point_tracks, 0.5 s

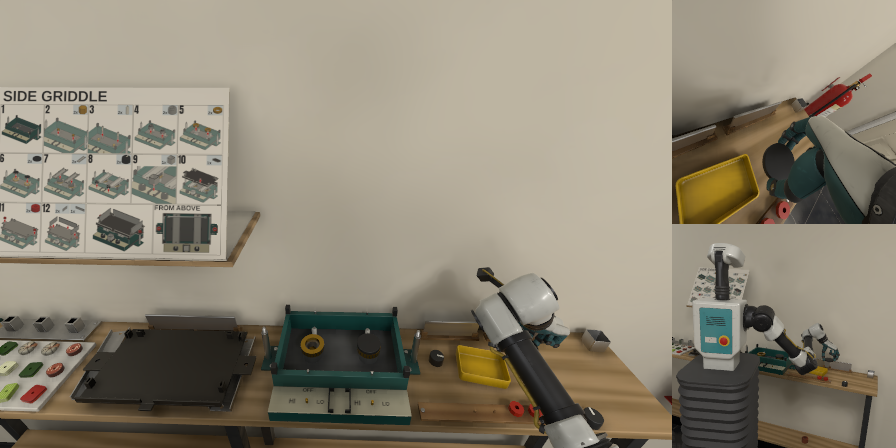R 428 271 677, 0 87 49, 89 -22 40, 51, tips 15 12 124, 24 78 125, 6 78 125, -10 42 56, -22 42 51. Base. Head -13 28. Camera 680, 0 -87 -49
0: (541.6, 303.2, 0.618)
1: (513.5, 348.6, 0.663)
2: (533.6, 336.6, 0.691)
3: (0.015, 0.012, 0.124)
4: (0.024, 0.078, 0.125)
5: (0.006, 0.078, 0.125)
6: (-0.010, 0.042, 0.056)
7: (-0.022, 0.042, 0.051)
base: (0.000, 0.000, 0.000)
head: (-0.228, 0.491)

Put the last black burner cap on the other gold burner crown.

0: (515.6, 281.7, 0.613)
1: (490.1, 326.7, 0.662)
2: (509.4, 319.9, 0.679)
3: (0.016, 0.027, 0.123)
4: (0.023, 0.070, 0.124)
5: (0.006, 0.071, 0.124)
6: (-0.010, 0.043, 0.056)
7: (-0.021, 0.041, 0.052)
